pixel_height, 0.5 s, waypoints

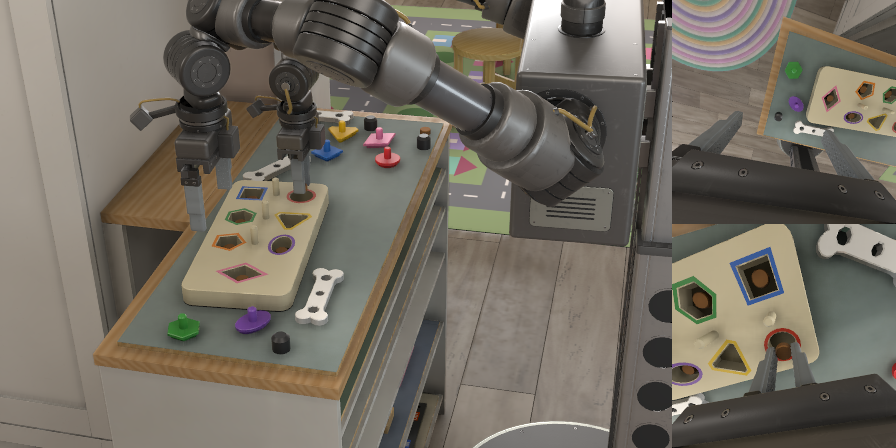R -97 957 1779, 1 100 0, 25 -1 97, 21. L -204 766 1379, 0 100 0, 22 0 98, 110. Base. Camera 1024, -2 51 86, 100 4 0

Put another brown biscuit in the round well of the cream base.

R300189053500500501496 L211199259 B500500500
